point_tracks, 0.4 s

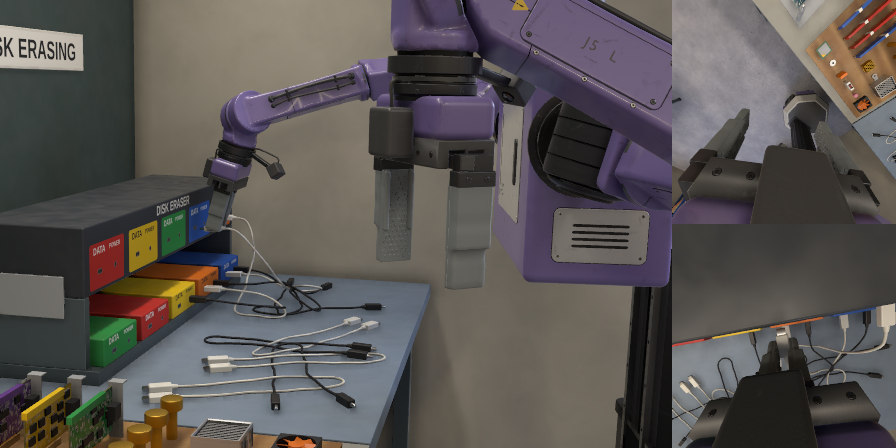R -223 -2 1672, -29 94 20, 19 -15 97, 16. L 70 26 687, -2 99 16, -43 -15 89, 94. Base. Camera 1292, 2 -99 -16
0: (232.5, 160.6, 1.648)
1: (212.3, 223.3, 1.655)
2: (218.4, 220.4, 1.690)
10: (432.3, 98.4, 0.668)
11: (390.0, 243.8, 0.737)
12: (467.6, 271.8, 0.636)
base: (0.000, 0.000, 0.000)

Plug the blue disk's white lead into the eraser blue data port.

0: (227.7, 160.3, 1.651)
1: (208.1, 221.9, 1.665)
2: (211.5, 220.4, 1.684)
10: (432.9, 98.4, 0.668)
11: (390.5, 243.8, 0.737)
12: (468.1, 271.8, 0.636)
